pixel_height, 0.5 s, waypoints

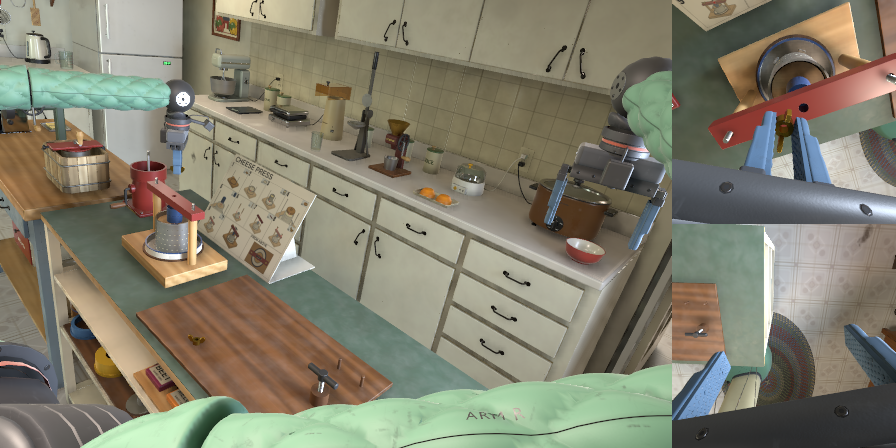R 435 234 639, 0 100 0, 88 0 -48, 110. L -397 462 1271, 0 100 0, 18 0 -98, 17. Base. Camera 749, 6 41 91, 99 -15 0

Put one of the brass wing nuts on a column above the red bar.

R590227515500500500500 L157163276500493500483 B500500500
